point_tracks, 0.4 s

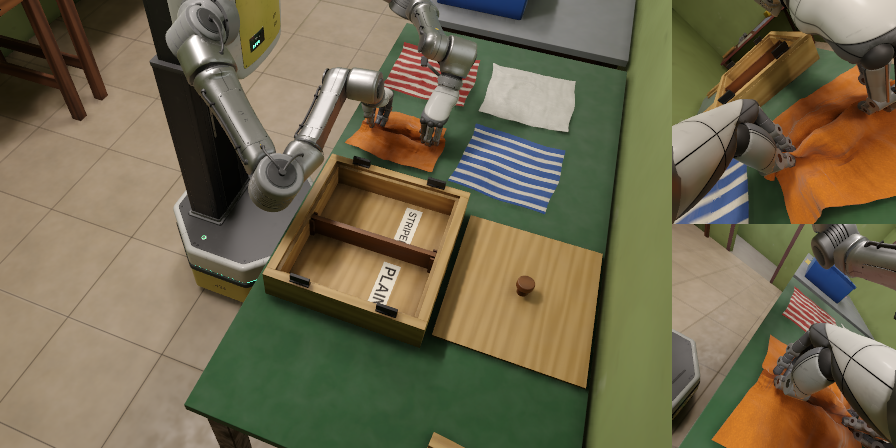R 103 -283 1576, 0 62 78, 43 -70 56, 0, tips 17 43 133, 25 58 135, 6 58 134, -11 54 132. L 246 -228 1533, -2 64 77, 43 -69 59, 0, tips 16 -39 135, 25 -53 135, 6 -54 136, -11 -52 131. Base. Camera 1064, 1 -63 -77
0: (374.8, 85.7, 1.482)
1: (370.8, 123.0, 1.570)
2: (373.7, 118.6, 1.581)
3: (0.017, 0.043, 0.133)
4: (0.025, 0.058, 0.135)
5: (0.006, 0.058, 0.134)
6: (-0.011, 0.054, 0.132)
10: (433.0, 102.4, 1.441)
11: (427.5, 136.1, 1.539)
12: (424.9, 140.5, 1.527)
13: (0.016, -0.039, 0.135)
14: (0.025, -0.053, 0.135)
15: (0.006, -0.054, 0.136)
16: (-0.011, -0.052, 0.131)
base: (0.000, 0.000, 0.000)

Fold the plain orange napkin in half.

0: (375.7, 79.7, 1.473)
1: (371.6, 117.6, 1.561)
2: (374.6, 113.2, 1.573)
3: (0.017, 0.049, 0.132)
4: (0.024, 0.053, 0.133)
5: (0.006, 0.055, 0.134)
10: (434.4, 96.1, 1.432)
11: (428.7, 130.3, 1.530)
12: (426.2, 134.7, 1.518)
13: (0.018, -0.054, 0.131)
14: (0.023, -0.046, 0.133)
15: (0.006, -0.049, 0.134)
